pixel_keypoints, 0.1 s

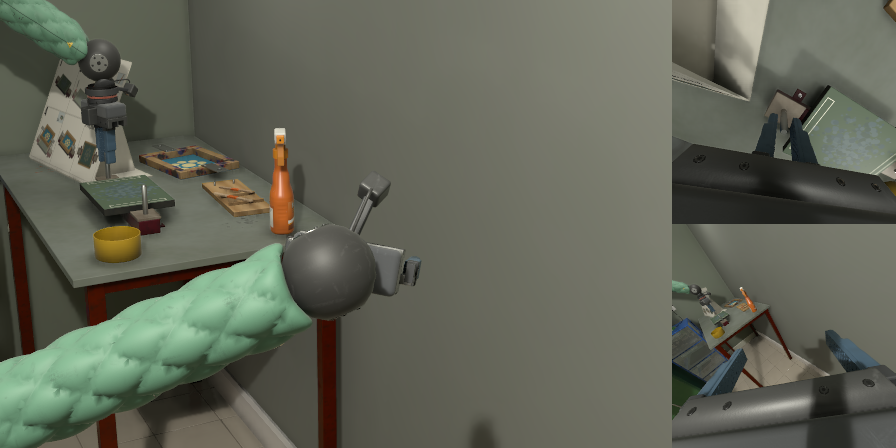R 27 36 1154, 16 -4 99, 97 18 -15, 110. L -494 -145 2222, 1 95 30, 68 22 -70, 19. Base. Camera 639, -1 -95 -31

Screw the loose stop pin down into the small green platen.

R506559500467531500580563500 L268317500277401500266396500 B500500500
